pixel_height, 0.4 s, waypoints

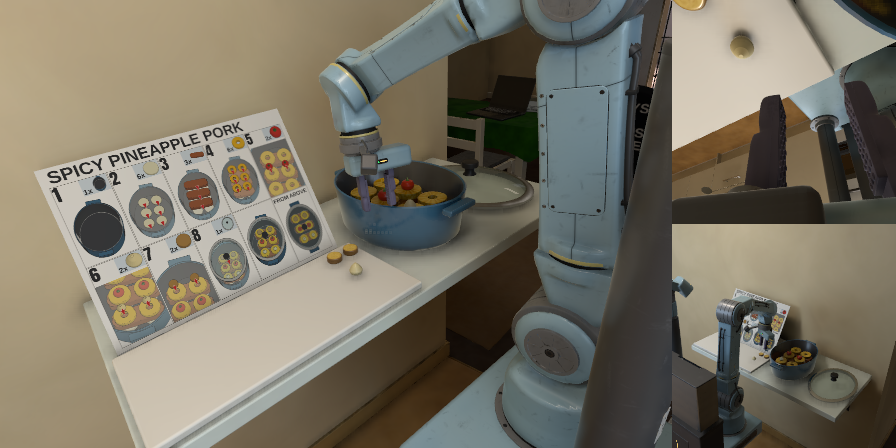R 22 300 647, 6 99 -13, 96 -2 29, 34. Camera 432, -5 46 89, 99 11 0

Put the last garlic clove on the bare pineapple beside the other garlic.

R343230118495458500501
